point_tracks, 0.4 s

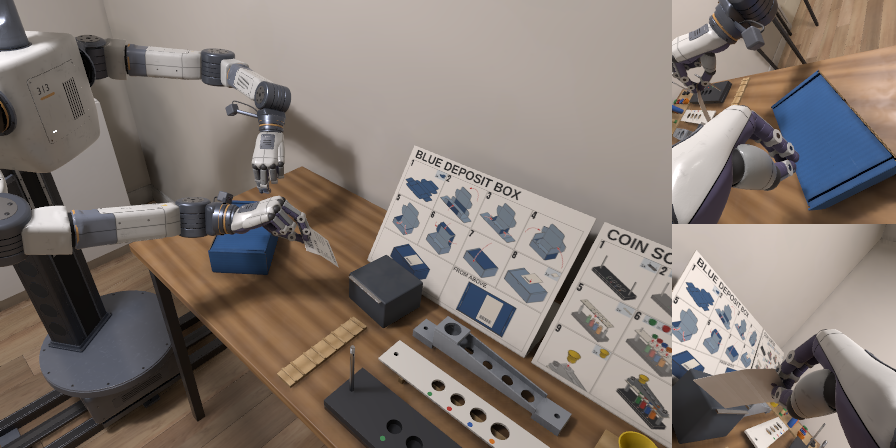R -66 23 974, 79 58 21, 61 -67 -43, 0, tips 15 40 124, 23 51 125, 6 52 125, -10 43 56, -22 42 51. L -178 -93 1219, 0 81 59, 8 -58 81, 0, tips 15 -42 124, 24 -51 126, 7 -52 125, -10 -41 61, -21 -40 55. Base. Camera 1553, 0 -81 -58
0: (253.3, 199.1, 0.949)
1: (299.4, 237.5, 0.978)
2: (305.1, 231.0, 0.970)
3: (0.015, 0.040, 0.124)
4: (0.023, 0.051, 0.125)
5: (0.006, 0.052, 0.125)
6: (-0.010, 0.043, 0.056)
7: (-0.022, 0.042, 0.051)
10: (259.9, 143.3, 1.149)
11: (265.2, 184.3, 1.227)
12: (263.7, 188.5, 1.211)
13: (0.015, -0.042, 0.124)
14: (0.024, -0.051, 0.126)
15: (0.007, -0.052, 0.125)
16: (-0.010, -0.041, 0.061)
17: (-0.021, -0.040, 0.055)
base: (0.000, 0.000, 0.000)

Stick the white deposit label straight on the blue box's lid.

0: (269.2, 188.6, 0.981)
1: (313.5, 225.3, 1.013)
2: (319.2, 218.8, 1.004)
3: (0.013, 0.048, 0.121)
4: (0.022, 0.046, 0.123)
5: (0.006, 0.048, 0.123)
7: (-0.021, 0.041, 0.052)
10: (269.5, 136.5, 1.180)
11: (273.8, 177.0, 1.258)
12: (272.7, 181.0, 1.241)
13: (0.015, -0.046, 0.122)
14: (0.023, -0.048, 0.125)
15: (0.007, -0.051, 0.124)
16: (-0.010, -0.041, 0.060)
base: (-0.012, -0.017, -0.034)
